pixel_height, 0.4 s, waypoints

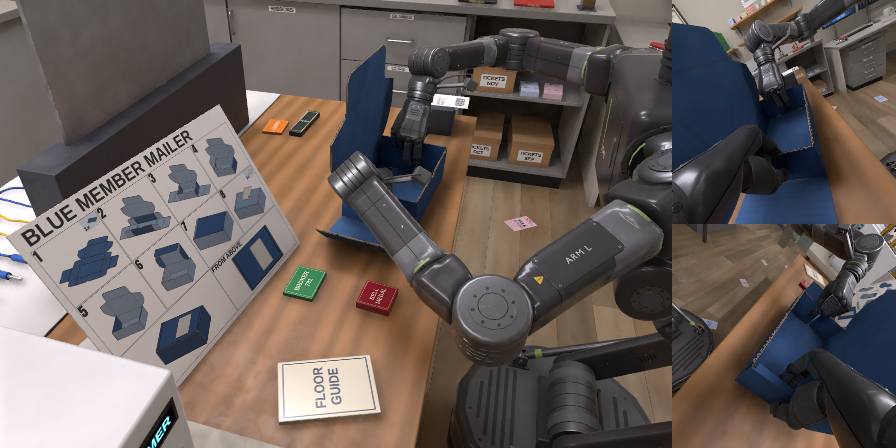R 181 601 1065, 1 99 12, -38 12 -92, 10, tips 16 28 126, 23 54 125, 6 53 124, -10 42 47, -22 42 51. L 102 593 847, 24 95 20, -9 22 -97, 0, tips 9 -47 122, 16 -57 126, 7 -45 62, -10 -42 55, -22 -41 51. Base. Camera 637, 0 59 81, 100 0 0

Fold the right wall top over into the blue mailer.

R415155047492501499509t500499499i500507500m500508500r500500508l501500500 L388217029497500497500t508488495i503519492m500500500r500499501l501500500 B500500500
